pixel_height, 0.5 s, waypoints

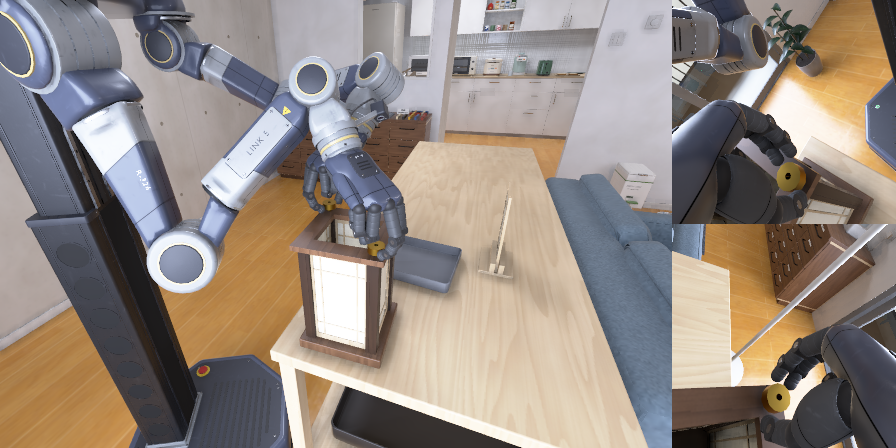R 50 259 417, 0 100 0, 61 0 -80, 31, tips 15 23 125, 24 69 125, 7 70 125, -10 40 66, -21 39 60. L -23 260 575, 0 100 0, 79 0 61, 31, tips 15 -24 124, 24 -70 126, 7 -70 125, -10 -40 66, -21 -39 59. Base. Camera 512, -2 47 88, 100 3 0

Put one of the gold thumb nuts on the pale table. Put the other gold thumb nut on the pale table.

R375242254500499500488t500506500i500495500m500495500r500500500l500500500 L328200252500500500489t500495500i500507499m500505500r500500500l500500500 B500500500
